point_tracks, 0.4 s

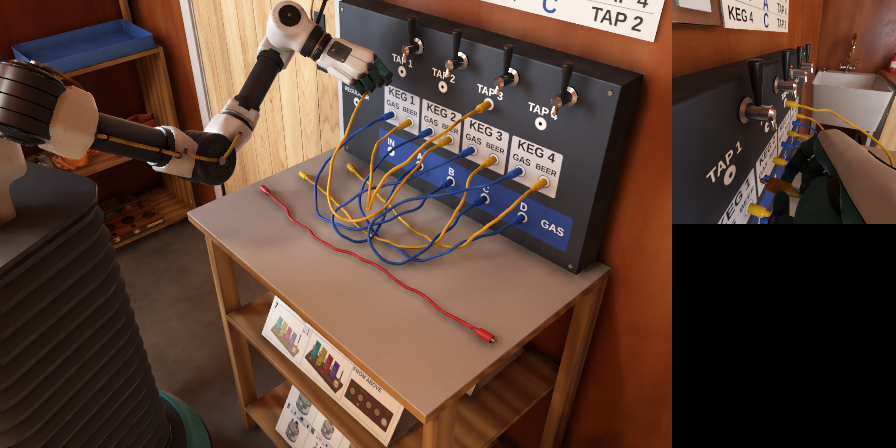R 93 -281 1244, 59 45 67, 62 27 -73, 2, tips 18 34 106, 18 56 108, 7 46 63, -10 44 56, -22 42 51. Base. Camera 754, -4 -81 -58
0: (346.5, 45.8, 1.164)
1: (377.3, 83.4, 1.252)
2: (384.7, 84.6, 1.236)
3: (0.018, 0.034, 0.106)
4: (0.018, 0.056, 0.108)
5: (0.007, 0.046, 0.063)
6: (-0.010, 0.044, 0.056)
7: (-0.022, 0.042, 0.051)
base: (0.000, 0.000, 0.000)

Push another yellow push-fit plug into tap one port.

0: (357.1, 46.0, 1.181)
1: (386.9, 82.8, 1.269)
2: (393.8, 83.9, 1.254)
3: (0.019, 0.051, 0.096)
4: (0.022, 0.040, 0.097)
6: (-0.011, 0.044, 0.055)
